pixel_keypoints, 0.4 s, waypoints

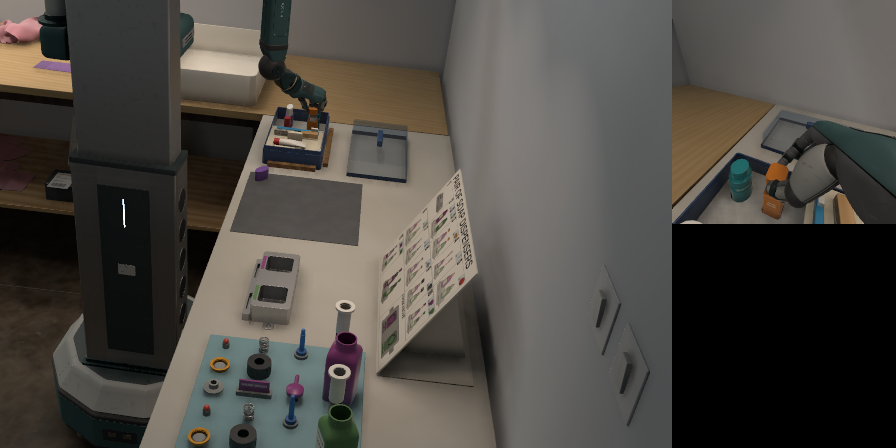R -69 -350 2383, -2 44 90, 99 13 -4, 10, tips 15 29 124, 16 64 125, 6 45 63. Base. Camera 1026, 10 -86 -51

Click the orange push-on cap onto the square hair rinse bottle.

R475296500474330500479330500t502517495i502483494m500500500 B500500500
